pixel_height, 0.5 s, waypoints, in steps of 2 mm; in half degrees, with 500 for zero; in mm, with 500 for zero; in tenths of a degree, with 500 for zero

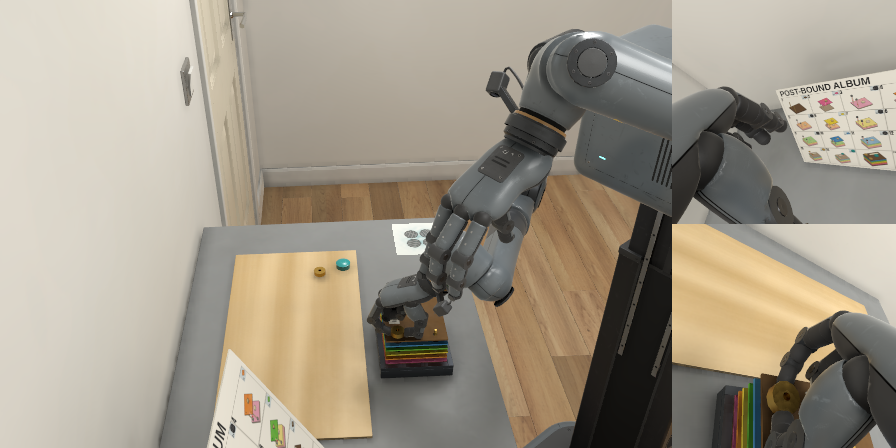R 89 921 953, 0 100 -1, -91 1 41, 10, tips 16 27 108, 25 62 109, 6 45 63, -13 42 57. L 140 491 635, 0 100 0, 79 0 61, 96, tips 17 13 122, 29 -106 123, 6 -107 125, -18 -107 121. Base. Camera 1858, -2 58 82, 100 3 0

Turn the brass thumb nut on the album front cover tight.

R394333469500413500504t499497501i500504500m500500500r500499500 L470252683 B500500500
